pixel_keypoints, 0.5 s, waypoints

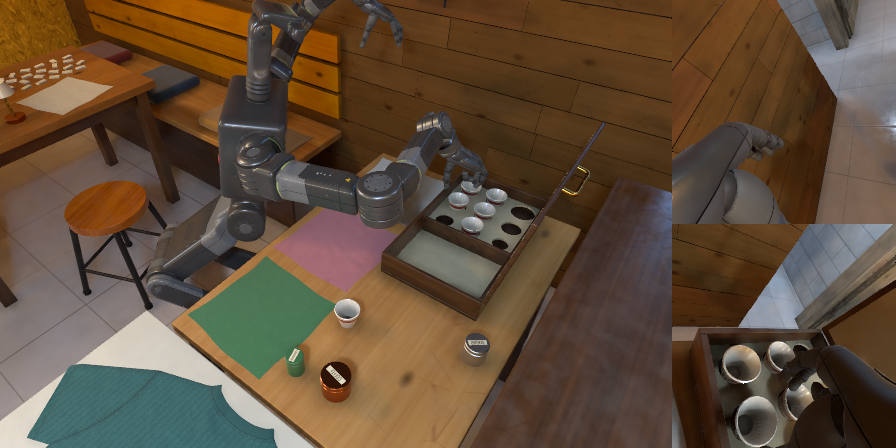R 355 -115 1292, 3 75 67, 99 -10 6, 66, tips 14 6 124, 24 88 125, 7 87 125, -10 40 66, -21 39 60. L 143 -580 1466, 2 75 66, -100 5 -3, 96, tips 15 12 123, 21 -106 124, 4 -106 125, -13 -107 122, -28 -104 102. Base. Camera 899, -2 -75 -67

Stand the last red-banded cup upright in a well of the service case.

R615384431591442438626441433t500500500i500500500m500500500r500500500l500500500 L545171500 B500500500
